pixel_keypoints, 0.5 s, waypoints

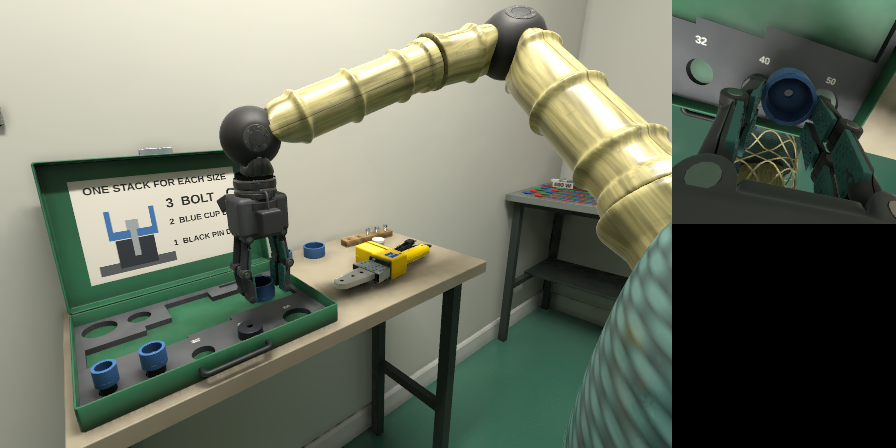R -118 95 571, 2 96 29, 79 -19 58, 47. Base. Camera 1142, -2 -96 -28

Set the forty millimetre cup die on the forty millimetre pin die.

R409507444398627449432609442 B500500500
